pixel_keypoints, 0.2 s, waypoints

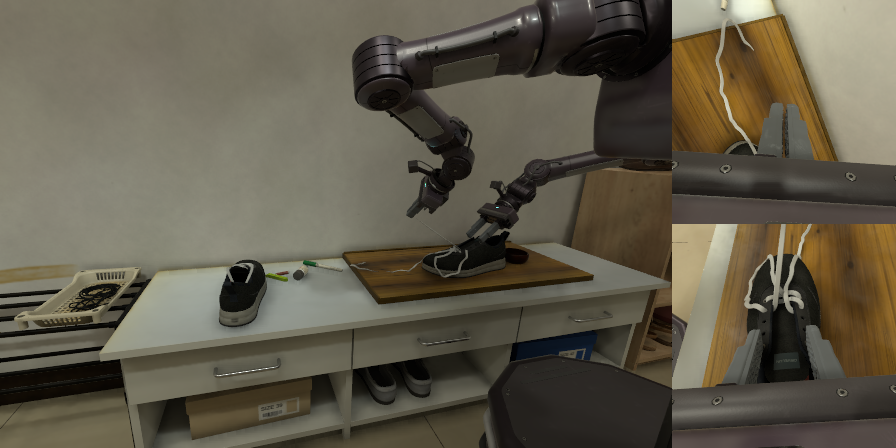R 442 37 1003, -74 67 -10, -35 -24 91, 41. L 220 -34 928, -37 55 75, 28 -71 65, 2. Base. Camera 808, 2 -97 -25

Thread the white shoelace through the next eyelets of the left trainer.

R664479501645520506632514497 L587429480562464484561475477 B500500500
